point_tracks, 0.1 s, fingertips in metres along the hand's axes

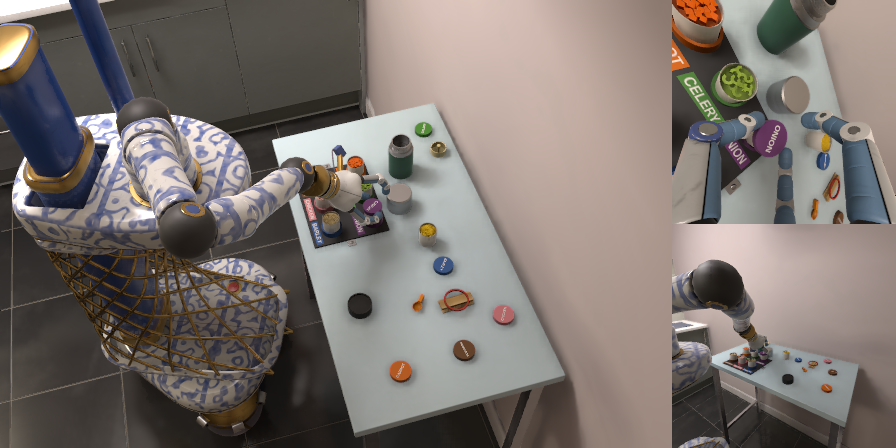R 89 -54 1687, 68 18 71, 66 29 -70, 49, tips 0 -33 146, 27 15 146, -29 19 146. Camera 2139, -6 -59 -80
0: (338.7, 188.1, 1.601)
1: (363.9, 195.4, 1.711)
2: (385.2, 203.5, 1.663)
3 thumb: (0.000, -0.033, 0.146)
4 index: (0.027, 0.015, 0.146)
5 middle: (-0.029, 0.019, 0.146)

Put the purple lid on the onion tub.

0: (338.5, 184.6, 1.575)
1: (363.1, 191.9, 1.688)
2: (387.1, 201.2, 1.633)
3 thumb: (0.000, -0.039, 0.146)
4 index: (0.033, 0.019, 0.146)
5 middle: (-0.034, 0.021, 0.146)
